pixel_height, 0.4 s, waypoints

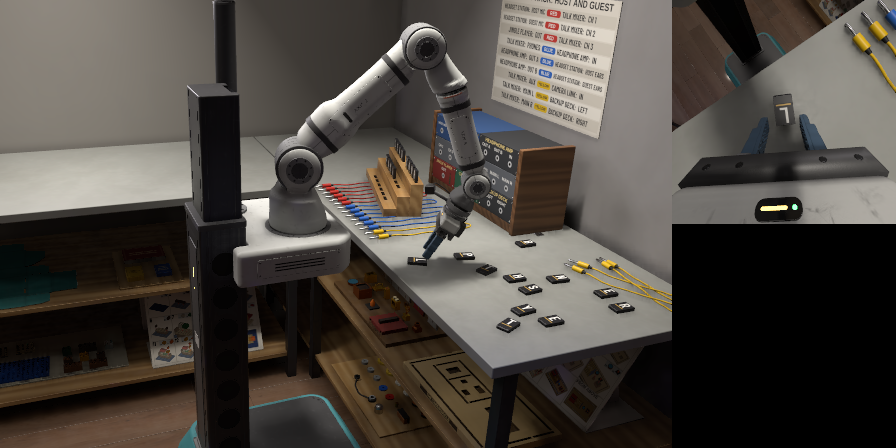R 267 755 1699, -46 88 8, 16 -1 99, 44. Base. Camera 796, 1 38 93, 100 -3 0

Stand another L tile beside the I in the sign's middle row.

R423258014500494500500 B500500500
